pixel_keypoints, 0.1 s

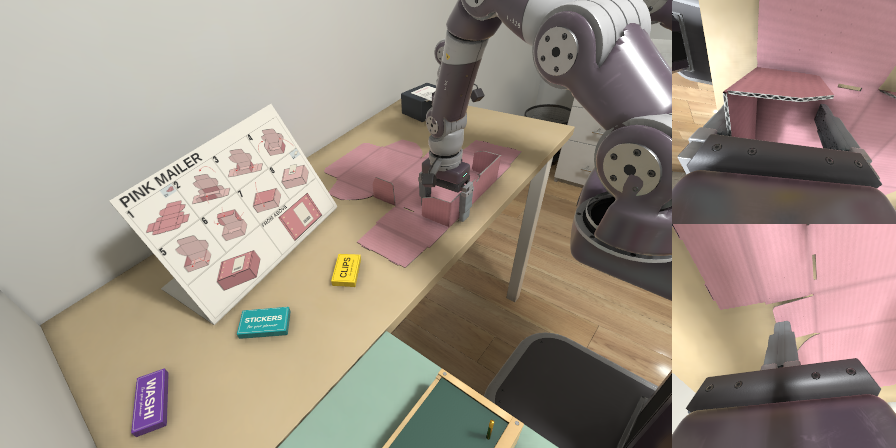R 315 -255 1078, 15 76 64, -70 54 -47, 0. L 259 -40 915, 16 77 62, -70 -35 62, 93. Base. Camera 605, -15 -76 -64

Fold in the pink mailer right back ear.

R613298503614357504608364501 L605416512586469511629491502 B500500500
